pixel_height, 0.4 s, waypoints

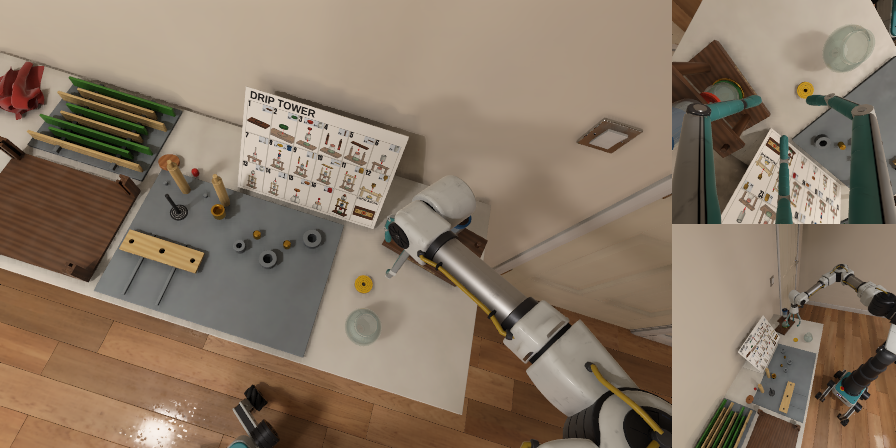R 236 819 256, 0 100 0, -100 0 3, 78, tips 0 -45 199, 39 23 200, -40 23 199. Base. Camera 1001, 10 92 37, 99 -10 0

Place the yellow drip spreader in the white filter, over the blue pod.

R366281043499506501500t500500500i500500500m499501501 B500500500
